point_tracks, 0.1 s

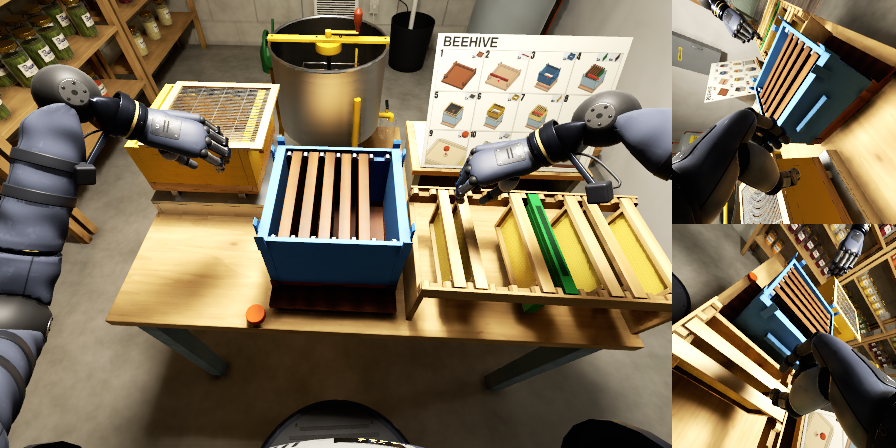R 259 -47 599, 0 43 90, -100 -4 2, 14, tips 15 26 124, 16 67 125, 7 43 74, -10 41 66, -22 39 59. L -250 -114 607, 1 20 98, -100 -3 2, 36, tips 15 -21 125, 21 -72 126, 4 -73 126, -12 -73 122, -27 -75 109. Base. Camera 700, 0 -59 -81
0: (501.7, 159.1, 0.491)
1: (480.8, 198.5, 0.598)
2: (462.8, 197.9, 0.599)
3: (0.015, 0.026, 0.124)
4: (0.016, 0.067, 0.125)
5: (0.007, 0.043, 0.074)
6: (-0.010, 0.041, 0.066)
7: (-0.022, 0.039, 0.059)
10: (172.5, 133.7, 0.490)
11: (190.2, 163.3, 0.608)
12: (219.3, 164.1, 0.607)
13: (0.015, -0.021, 0.125)
14: (0.021, -0.072, 0.126)
15: (0.004, -0.073, 0.126)
16: (-0.012, -0.073, 0.122)
17: (-0.027, -0.075, 0.109)
base: (0.000, 0.000, 0.000)

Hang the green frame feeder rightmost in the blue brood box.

0: (534.7, 169.3, 0.493)
1: (508.1, 206.8, 0.601)
2: (490.1, 206.0, 0.602)
4: (0.016, 0.066, 0.125)
5: (0.007, 0.043, 0.075)
6: (-0.010, 0.040, 0.066)
7: (-0.021, 0.040, 0.059)
10: (172.5, 133.8, 0.489)
11: (190.2, 163.2, 0.607)
12: (219.3, 164.1, 0.606)
13: (0.015, -0.020, 0.125)
17: (-0.027, -0.074, 0.109)
